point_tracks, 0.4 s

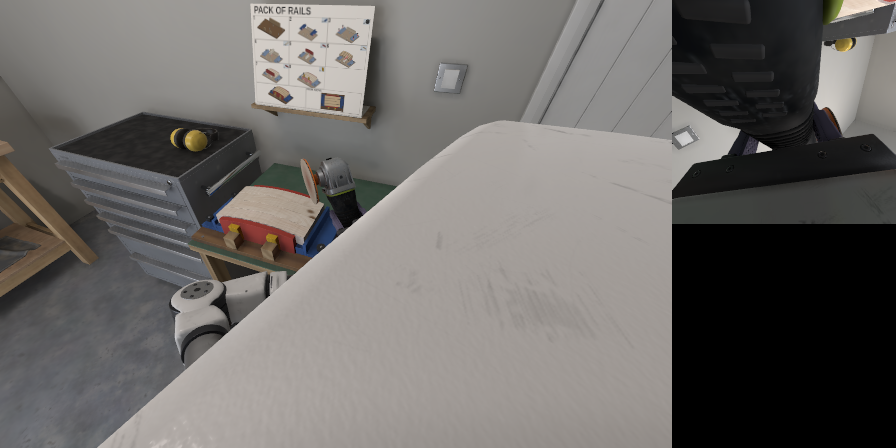R 26 -34 697, -38 -66 65, -92 32 -21, 61. Base. Head -52 42. Camera 666, 0 -74 -67
0: (365.2, 242.2, 0.619)
1: (358.4, 205.7, 0.706)
2: (330.5, 215.1, 0.689)
base: (0.000, 0.000, 0.000)
head: (-0.907, 0.733)

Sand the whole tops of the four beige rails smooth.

0: (365.8, 231.0, 0.638)
1: (354.8, 200.6, 0.730)
2: (332.2, 203.2, 0.698)
